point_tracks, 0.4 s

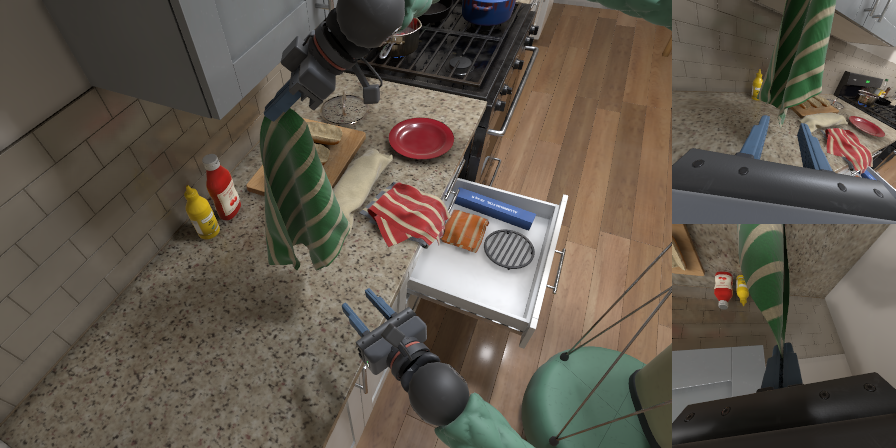R -97 -178 678, -68 46 57, -1 77 -64, 2. L 43 144 786, -53 -52 67, 83 -46 30, 40. Base. Camera 1366, -8 -64 -76
0: (323.9, 56.6, 0.610)
1: (273.5, 104.7, 0.685)
2: (272.0, 113.1, 0.671)
10: (400.2, 349.9, 0.705)
11: (372.0, 293.9, 0.795)
12: (344.7, 311.2, 0.777)
base: (0.000, 0.000, 0.000)

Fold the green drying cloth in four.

0: (323.6, 55.9, 0.608)
1: (274.1, 104.8, 0.685)
2: (272.2, 112.1, 0.672)
10: (400.2, 349.9, 0.706)
11: (372.0, 293.8, 0.795)
12: (344.7, 311.2, 0.777)
